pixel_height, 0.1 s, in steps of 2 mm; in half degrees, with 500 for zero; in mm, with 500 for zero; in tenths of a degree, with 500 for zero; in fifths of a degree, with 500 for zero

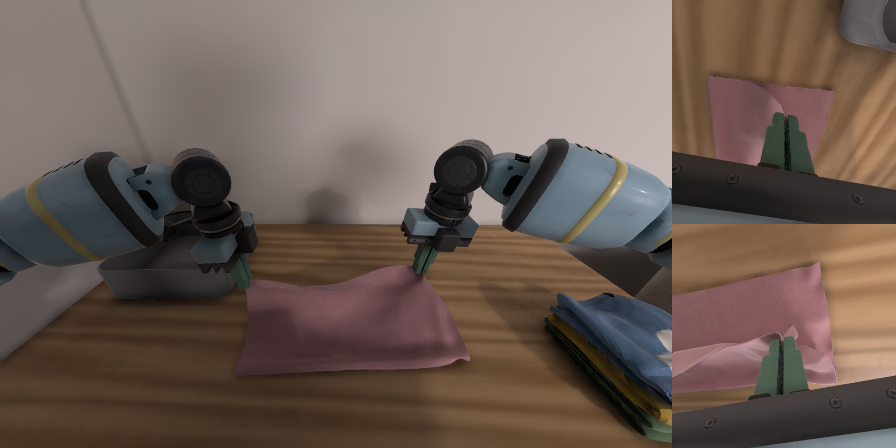R 170 299 347, -10 99 7, 99 10 6, 3. L -175 308 319, 8 100 5, 5 -5 100, 2. Base. Head 0 30. Camera 1182, 0 50 87, 100 0 0

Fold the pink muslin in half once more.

R414268430497500500499 L248281426499497500498 B500500500
